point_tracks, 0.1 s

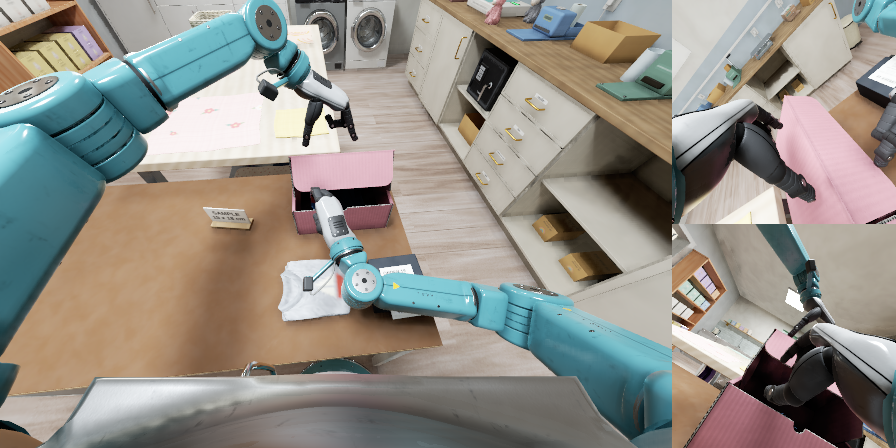R -48 -45 524, -37 -32 87, -7 -93 -37, 28, tips 15 17 124, 15 77 126, 6 44 75. L -10 -195 510, 2 57 82, -98 15 -8, 70, tips 15 12 123, 15 -101 125, 6 -44 74. Base. Head 0 54. Camera 1365, 0 -58 -81
0: (332.7, 219.4, 0.419)
1: (315.4, 213.5, 0.533)
2: (313.3, 193.8, 0.515)
3: (0.015, 0.017, 0.124)
4: (0.015, 0.077, 0.126)
5: (0.006, 0.044, 0.075)
10: (328.3, 79.7, 0.411)
11: (311.1, 139.9, 0.506)
12: (349.9, 135.1, 0.513)
13: (0.015, 0.012, 0.123)
14: (0.015, -0.101, 0.125)
15: (0.006, -0.044, 0.074)
base: (0.000, 0.000, 0.000)
head: (-0.001, 0.949)

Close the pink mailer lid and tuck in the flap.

0: (332.7, 219.2, 0.419)
1: (315.4, 213.4, 0.533)
2: (313.3, 193.7, 0.516)
4: (0.015, 0.076, 0.126)
10: (338.4, 84.5, 0.413)
11: (318.3, 142.0, 0.510)
12: (357.2, 138.5, 0.517)
13: (0.015, 0.011, 0.123)
14: (0.015, -0.105, 0.123)
